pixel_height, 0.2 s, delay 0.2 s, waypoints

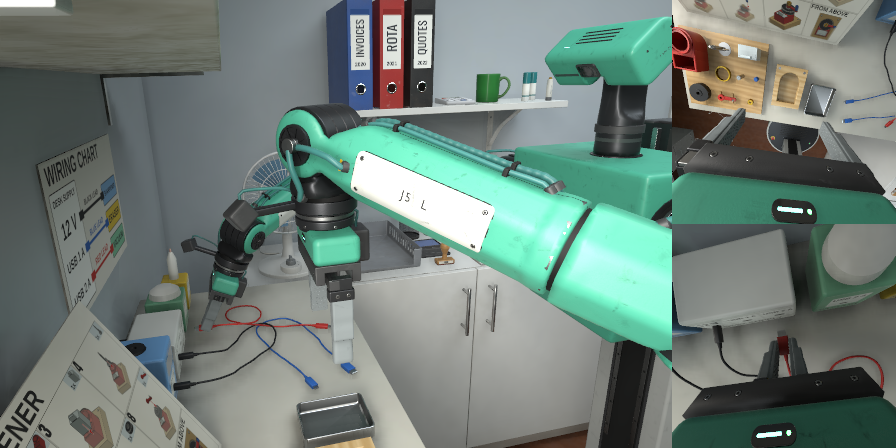R -283 475 872, -42 90 -11, -23 2 97, 15. L -16 267 480, 0 100 0, -23 0 97, 110. Base. Camera 523, -1 29 96, 100 3 0

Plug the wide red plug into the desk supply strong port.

R201322046500500501485 L329321257500500500500 B500500500
